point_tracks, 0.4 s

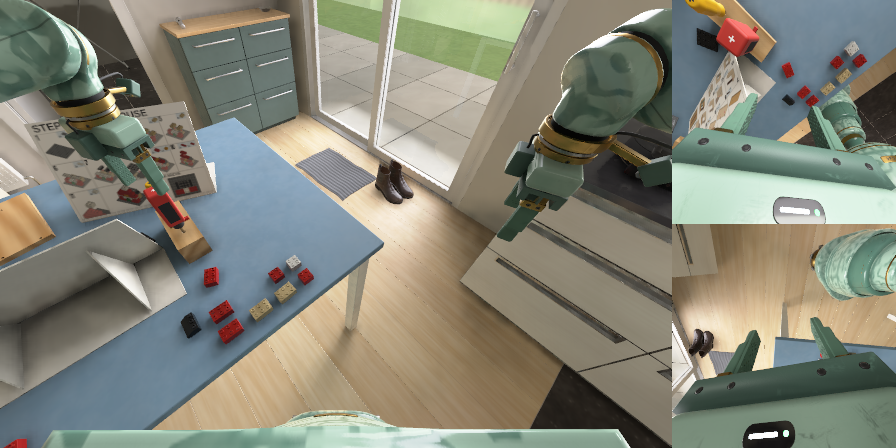R 280 -13 403, 1 64 76, -51 66 -55, 71. L -353 -76 463, 0 66 75, 94 25 -23, 71. Base. Head 0 50. Camera 630, 0 -64 -77
0: (560.5, 149.5, 0.312)
1: (513.3, 197.3, 0.428)
2: (506.3, 234.1, 0.378)
10: (95.8, 117.6, 0.373)
11: (161.9, 186.9, 0.453)
12: (123.7, 176.2, 0.474)
base: (0.000, 0.000, 0.000)
head: (-0.001, 0.874)

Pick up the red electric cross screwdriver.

0: (560.4, 149.4, 0.312)
1: (513.2, 197.3, 0.428)
2: (506.2, 234.1, 0.378)
10: (93.8, 103.7, 0.429)
11: (146.5, 171.2, 0.501)
12: (123.3, 155.8, 0.535)
